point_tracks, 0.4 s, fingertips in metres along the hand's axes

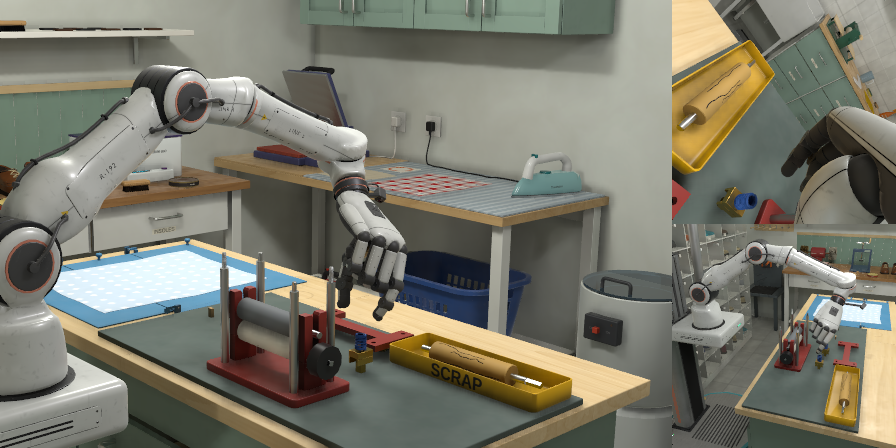R 46 140 1824, -27 96 -3, 67 17 -72, 43, tips 22 22 176, 21 111 178, 9 62 105, -14 57 94, -30 55 84. Base. Camera 660, 1 -98 -21
0: (379.5, 237.0, 1.827)
1: (349.1, 298.6, 1.847)
2: (373.6, 306.6, 1.801)
3 thumb: (0.022, 0.022, 0.176)
4 index: (0.021, 0.111, 0.178)
5 middle: (0.009, 0.062, 0.105)
6 ring: (-0.014, 0.057, 0.094)
7 little: (-0.030, 0.055, 0.084)
base: (0.000, 0.000, 0.000)

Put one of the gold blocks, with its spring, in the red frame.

0: (379.6, 251.2, 1.831)
1: (349.0, 312.4, 1.852)
2: (373.4, 320.9, 1.806)
3 thumb: (0.021, 0.022, 0.176)
4 index: (0.021, 0.112, 0.178)
7 little: (-0.029, 0.055, 0.085)
